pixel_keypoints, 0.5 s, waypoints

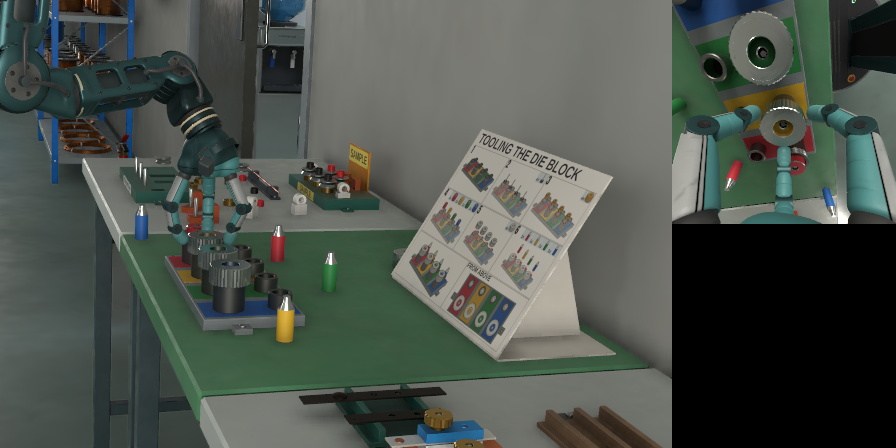R -200 12 1673, -6 97 23, -90 -15 41, 62, tips 0 -40 152, 34 20 152, -34 19 152. Base. Camera 1296, 6 -97 -23

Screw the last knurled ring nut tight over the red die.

R409362524430481523381471521t500500500i500500500m500500500 B500500500
